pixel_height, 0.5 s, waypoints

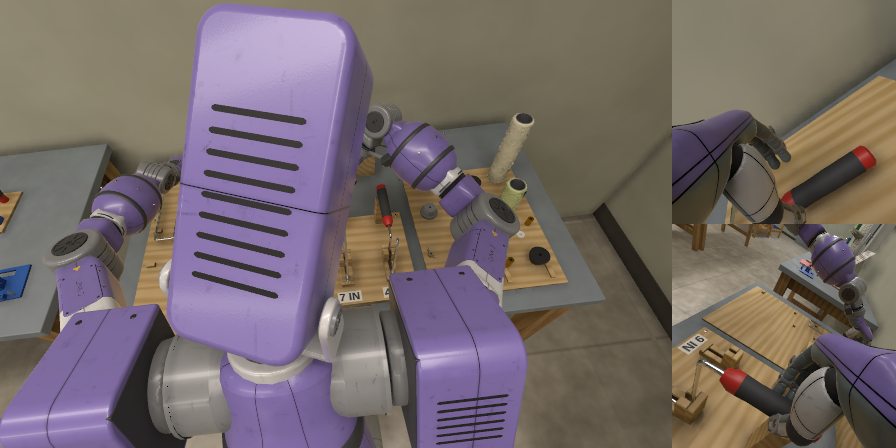R -36 686 527, 0 100 -9, -99 -1 -13, 20, tips 15 29 124, 24 64 125, 6 63 125, -10 43 56. L -476 803 696, -2 99 16, 10 16 -98, 50, tips 15 -14 124, 23 -79 125, 6 -79 125, -10 -40 66. Base. Camera 861, -5 84 55, 100 6 0

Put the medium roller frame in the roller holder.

R337196176500500500503t500499500i500501500m500501500r500499501 L198186032500500500486t500493500i500508500m500508500r500500499 B500500500
